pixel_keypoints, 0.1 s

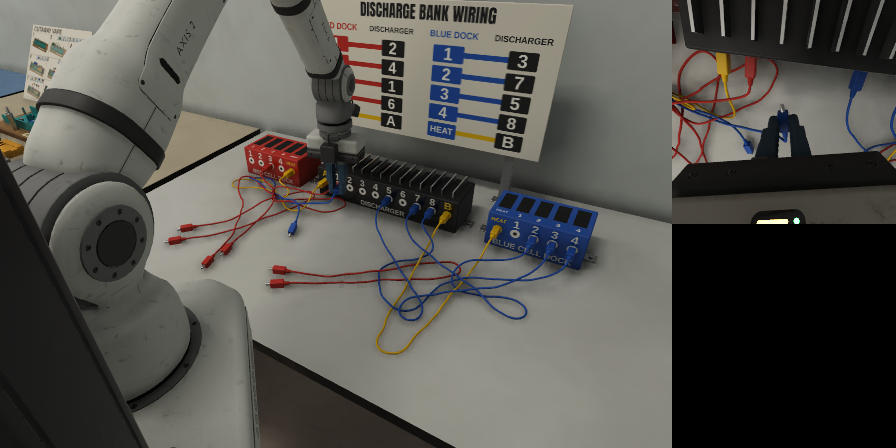R 3 -80 971, 4 83 55, 93 17 -32, 12. Base. Camera 1316, -4 -83 -56

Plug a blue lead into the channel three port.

R514371520511445518519448519 B500500500
